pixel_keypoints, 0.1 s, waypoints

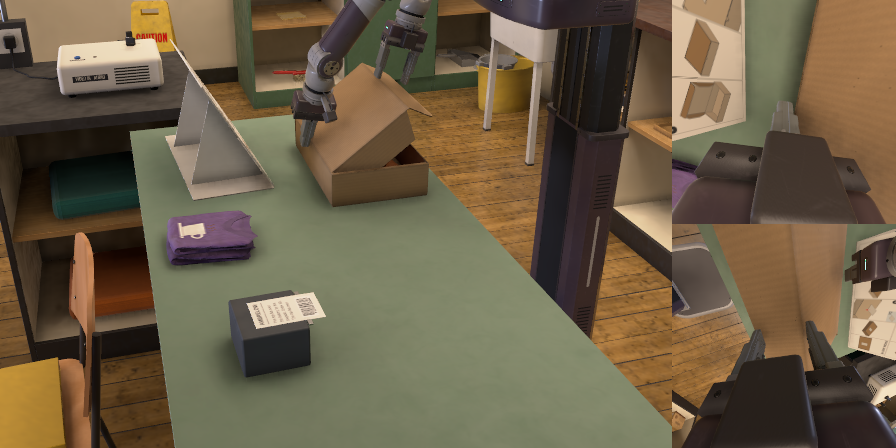R 134 -356 1953, -28 88 38, -93 -14 -35, 60. L -74 -202 1945, -23 73 65, 96 4 29, 0. Base. Camera 815, -1 -89 -47

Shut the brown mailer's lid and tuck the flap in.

R570205500569283500539272500 L479312499472373499464372499 B500500500
